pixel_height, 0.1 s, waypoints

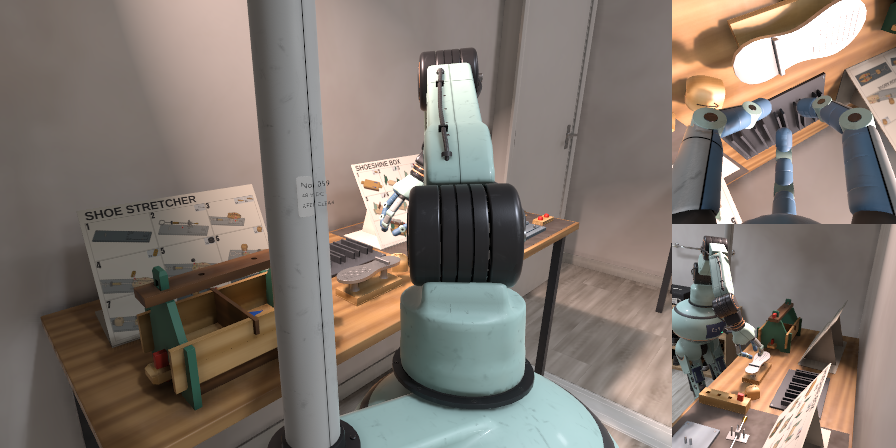R 138 355 1095, -51 86 -3, -86 -51 4, 29, tips 0 -23 147, 20 11 146, -19 11 146. Base. Camera 510, 0 30 95, 100 1 0

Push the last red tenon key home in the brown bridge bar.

R399227139529477490499t500500500i500500500m500500500 B500500500
